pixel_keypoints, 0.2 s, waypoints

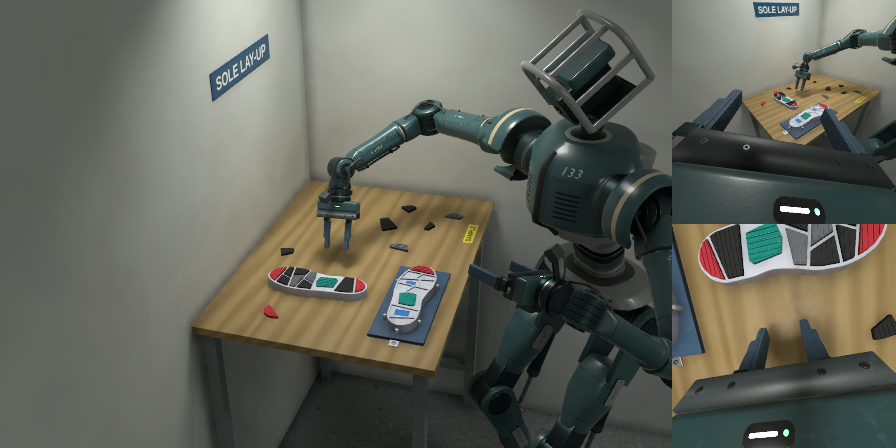R 2 56 2197, -6 99 11, -97 -8 25, 43. L 310 87 1549, -59 -31 74, 79 -2 62, 110. Base. Camera 1179, -4 -87 -49

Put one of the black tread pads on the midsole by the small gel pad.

R495463505500529504480524507 L706600500 B500500500
